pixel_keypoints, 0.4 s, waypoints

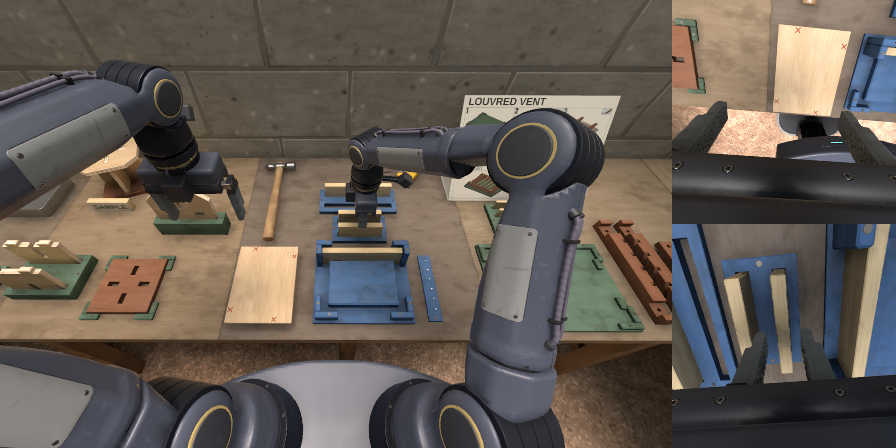R 67 -17 770, 0 60 80, 0 80 -60, 32. L -232 -21 532, 0 60 80, 100 0 0, 110. Base. Head 0 53. Camera 701, 0 -60 -80

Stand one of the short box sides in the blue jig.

R526460551522492544523515546 L343405501 B500500500
